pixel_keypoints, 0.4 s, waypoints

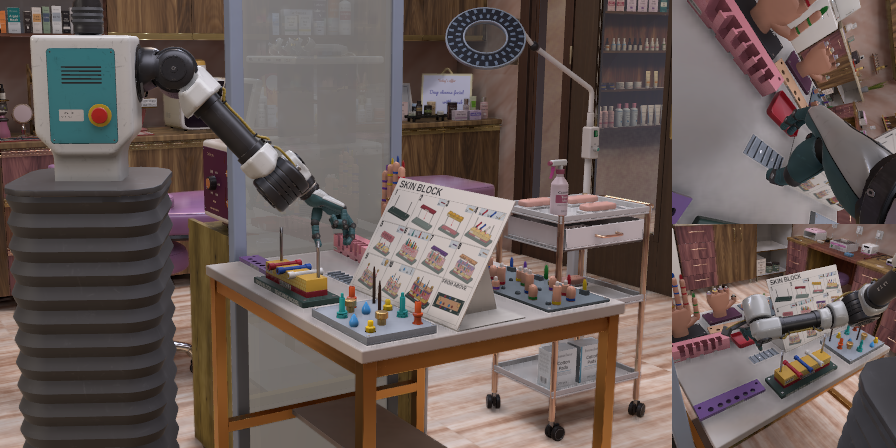R -9 45 2392, 12 99 -11, 89 -6 46, 67, tips 15 7 125, 23 88 125, 6 88 125, -10 40 66, -22 39 60. Base. Camera 588, 0 -98 -19

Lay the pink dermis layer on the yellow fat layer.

R512447548498515559528510558t500499500i500501500m500501500r500500500l500500500 B500500500
